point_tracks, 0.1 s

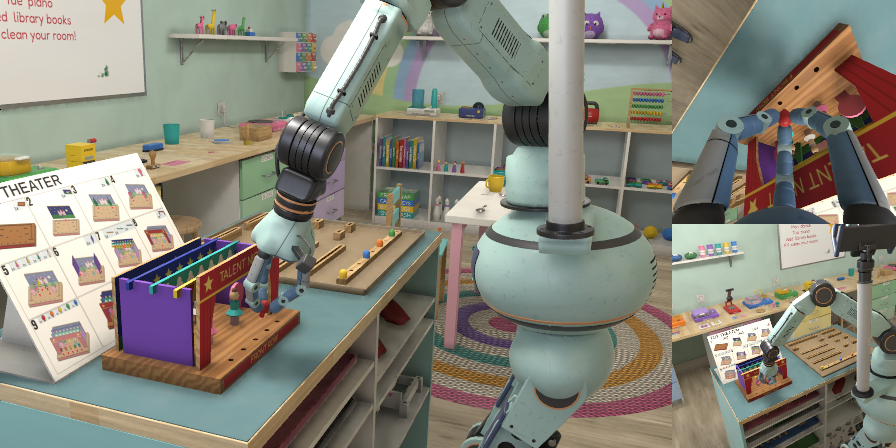R -107 117 1056, -29 89 35, -95 -31 1, 12, tips 0 -14 146, 13 8 147, -9 6 146. Base. Camera 476, 2 -97 -25
0: (285.6, 230.1, 1.014)
1: (274.7, 303.3, 1.056)
2: (254.9, 296.8, 1.056)
3: (0.000, -0.014, 0.146)
4: (0.013, 0.008, 0.147)
5: (-0.009, 0.006, 0.146)
base: (0.000, 0.000, 0.000)

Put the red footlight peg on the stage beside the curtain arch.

0: (270.3, 242.9, 0.978)
1: (254.4, 316.9, 1.018)
2: (241.5, 312.5, 1.018)
3: (0.000, -0.010, 0.145)
4: (0.007, 0.003, 0.143)
5: (-0.006, 0.005, 0.145)
